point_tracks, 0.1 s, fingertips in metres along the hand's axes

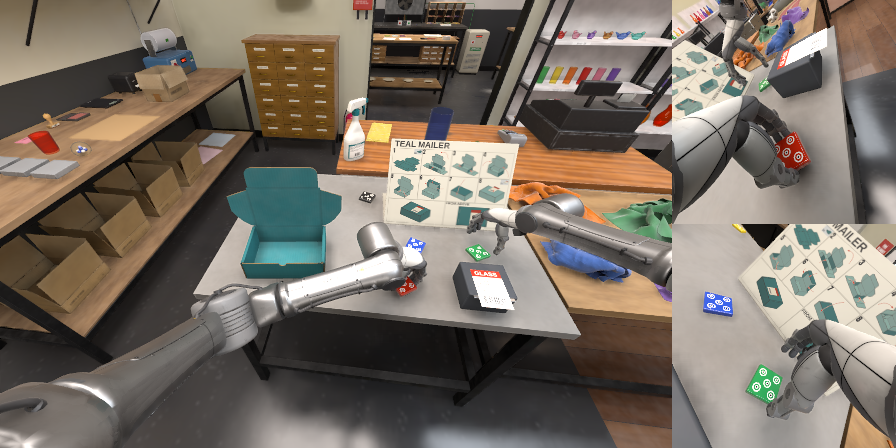R 467 51 829, -1 72 69, -36 -65 67, 84, tips 10 1 134, 25 101 135, 6 101 135, -11 101 131. L 199 167 743, 2 73 69, -90 31 -30, 50, tips 12 -12 134, 25 -78 136, 6 -78 135, -11 -79 131. Base. Head 3 42. Camera 663, 0 -74 -68
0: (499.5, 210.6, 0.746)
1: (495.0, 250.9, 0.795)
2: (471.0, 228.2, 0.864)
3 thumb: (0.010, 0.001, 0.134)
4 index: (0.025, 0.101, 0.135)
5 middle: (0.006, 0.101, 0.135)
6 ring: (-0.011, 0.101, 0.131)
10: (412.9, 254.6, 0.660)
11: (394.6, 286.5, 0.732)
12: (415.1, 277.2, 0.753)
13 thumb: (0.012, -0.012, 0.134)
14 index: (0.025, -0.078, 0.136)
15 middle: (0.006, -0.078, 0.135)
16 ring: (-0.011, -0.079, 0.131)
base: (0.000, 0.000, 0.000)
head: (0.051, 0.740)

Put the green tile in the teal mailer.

0: (499.5, 210.5, 0.745)
1: (495.0, 250.9, 0.794)
2: (470.9, 228.2, 0.863)
10: (399.3, 244.7, 0.650)
11: (385.3, 277.9, 0.722)
12: (400.8, 269.0, 0.743)
13 thumb: (0.014, -0.041, 0.129)
14 index: (0.024, -0.064, 0.132)
15 middle: (0.006, -0.069, 0.133)
16 ring: (-0.011, -0.074, 0.131)
